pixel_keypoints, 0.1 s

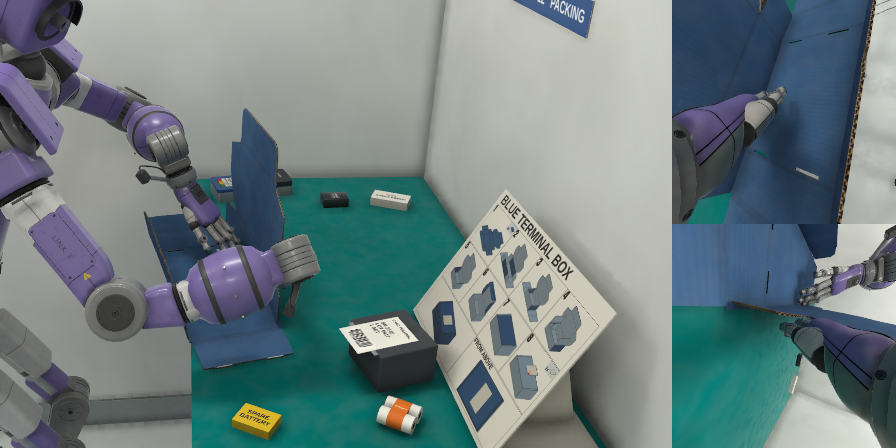R -34 106 1473, 59 29 75, -72 -23 65, 36, tips 48 97 88, 26 142 99, 5 154 102, -18 145 98. L -309 43 1656, -26 78 57, -88 -43 19, 29, tips 56 -104 74, 26 -143 97, 4 -153 102, -17 -143 99. Base. Camera 1646, 6 -89 -45

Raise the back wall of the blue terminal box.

R438559497489590497470578495t500501500i500500500m500499501r500500500 L366461501350521501366535501t500500500i500500500m500500500r500499499 B500500500
